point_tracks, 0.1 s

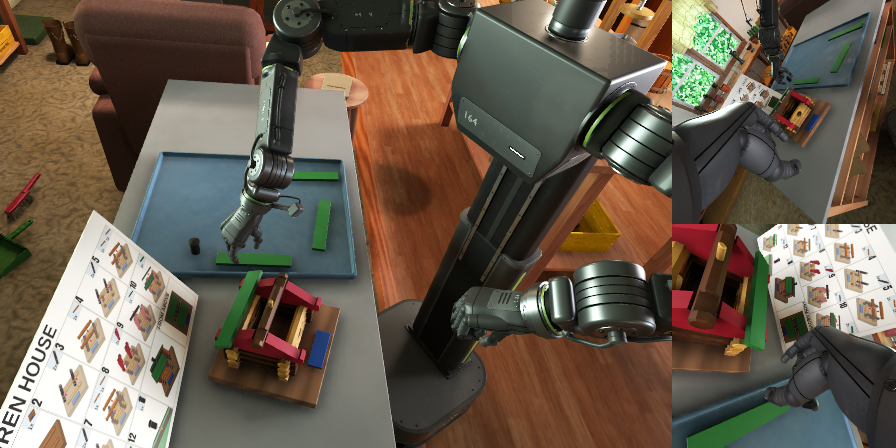R -187 59 930, -3 57 82, -71 56 -41, 24, tips 12 14 105, 12 65 106, 5 36 62, -8 34 55, -18 33 50. L 191 153 625, -13 70 70, 84 45 -29, 17, tips 12 -18 104, 12 -60 105, 6 -36 62, -8 -34 55, -18 -33 50. Base. Camera 861, 11 -68 -72
0: (237.0, 218.3, 0.831)
1: (254.0, 245.1, 0.939)
2: (237.2, 257.5, 0.921)
3: (0.012, 0.014, 0.105)
4: (0.012, 0.065, 0.106)
5: (0.005, 0.036, 0.062)
6: (-0.008, 0.034, 0.055)
7: (-0.018, 0.033, 0.050)
10: (504.8, 279.2, 0.541)
11: (483.0, 338.3, 0.620)
12: (458.4, 324.4, 0.631)
13: (0.012, -0.018, 0.104)
14: (0.012, -0.060, 0.105)
15: (0.006, -0.036, 0.062)
16: (-0.008, -0.034, 0.055)
17: (-0.018, -0.033, 0.050)
base: (0.000, 0.000, 0.000)

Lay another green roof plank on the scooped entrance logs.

0: (245.6, 213.2, 0.855)
1: (254.4, 239.9, 0.963)
2: (240.6, 253.6, 0.939)
5: (0.005, 0.036, 0.061)
10: (504.8, 279.3, 0.541)
11: (483.0, 338.4, 0.620)
12: (458.5, 324.6, 0.631)
14: (0.012, -0.061, 0.105)
16: (-0.009, -0.034, 0.055)
